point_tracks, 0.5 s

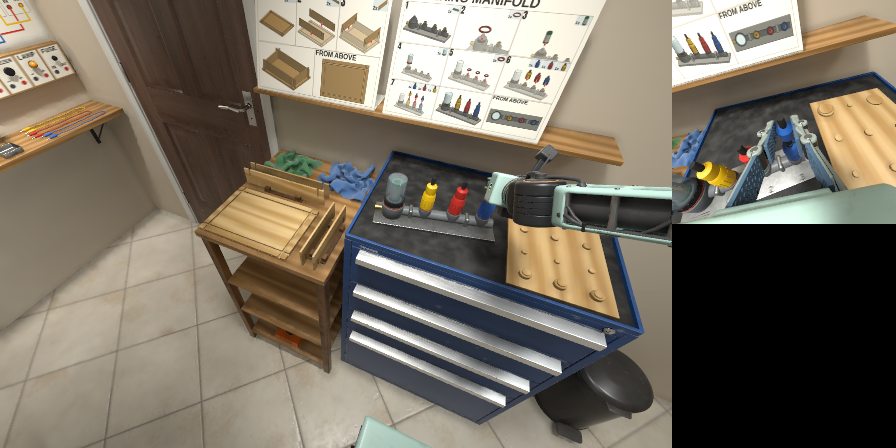R 398 -94 710, 31 -22 93, 93 26 -25, 25. Base. Camera 608, 0 -69 -72
0: (511.5, 189.8, 0.599)
1: (489.2, 182.1, 0.716)
2: (509.3, 186.3, 0.704)
base: (0.000, 0.000, 0.000)

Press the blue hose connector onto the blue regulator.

0: (509.0, 192.4, 0.604)
1: (489.9, 185.0, 0.719)
2: (504.2, 188.0, 0.711)
